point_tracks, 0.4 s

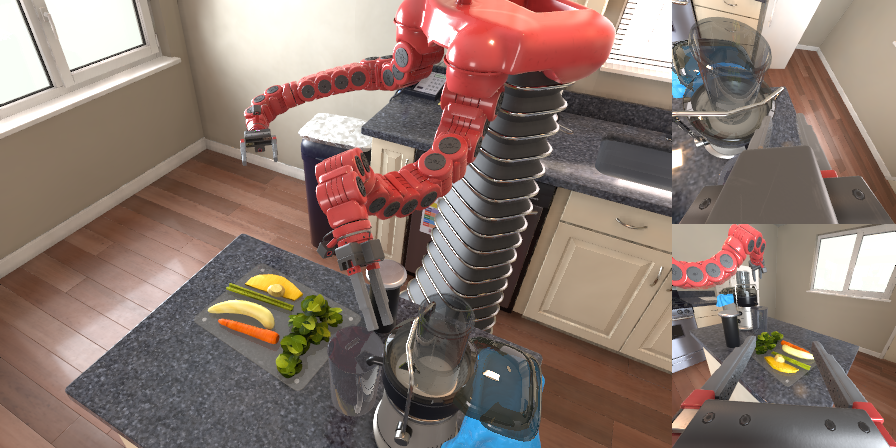R -225 -192 1371, 16 67 -72, -99 13 -11, 80. L 74 166 792, 28 94 -18, -65 4 -76, 34. Camera 983, 0 -78 -63
0: (257.3, 136.6, 1.457)
1: (275.9, 156.6, 1.376)
2: (242.1, 160.3, 1.366)
10: (358.3, 252.7, 0.814)
11: (368.9, 322.8, 0.772)
12: (387.1, 316.4, 0.813)

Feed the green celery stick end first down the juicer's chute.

0: (257.4, 136.7, 1.457)
1: (276.0, 156.6, 1.376)
2: (242.2, 160.3, 1.366)
10: (322.3, 242.4, 0.832)
11: (304.5, 309.7, 0.805)
12: (321.0, 307.9, 0.851)
